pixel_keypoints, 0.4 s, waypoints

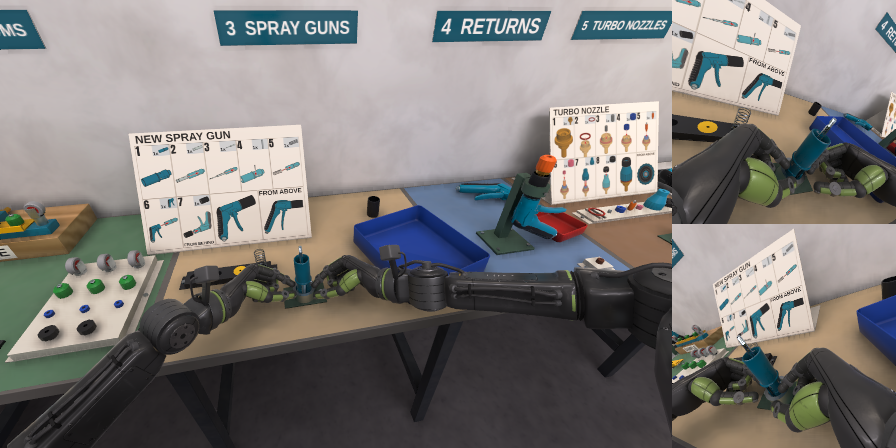R -37 133 606, -86 48 14, -19 -58 80, 4, tips 15 33 124, 16 61 125, 6 44 74, -10 40 66, -21 40 59. L -96 133 603, 87 26 41, 20 58 -79, 4, tips 15 -33 124, 15 -61 125, 7 -43 75, -10 -40 66, -21 -39 60. Base. Head -11 35. Camera 1283, 0 -81 -58

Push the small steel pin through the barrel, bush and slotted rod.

R532554502482602498481586506t500501500i500500500m500500499r500500500l499500500 L394579500453603496452586504t500500500i500500500m500500500r500500500l500500501 B500500500
